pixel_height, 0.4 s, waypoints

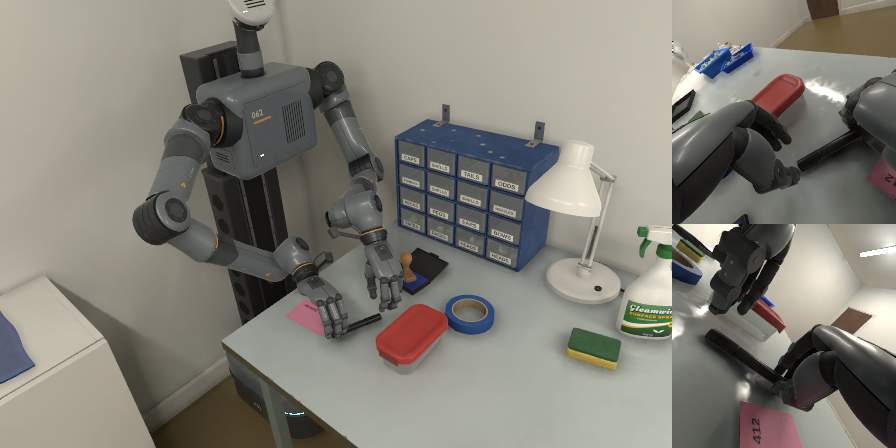R -76 826 877, 20 87 -46, 45 -50 -74, 9, tips 17 34 123, 25 59 125, 6 59 125, -13 53 121. L 27 789 928, -11 99 -7, -49 0 87, 34, tips 17 -22 124, 26 -72 125, 6 -72 125, -13 -40 67. Camera 850, -5 52 85, 100 10 0

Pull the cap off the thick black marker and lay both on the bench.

R337328024500500500491t507540478i498474487m500484492r500501500 L371307041500500500501t500500501i500500500m500500500r500500500
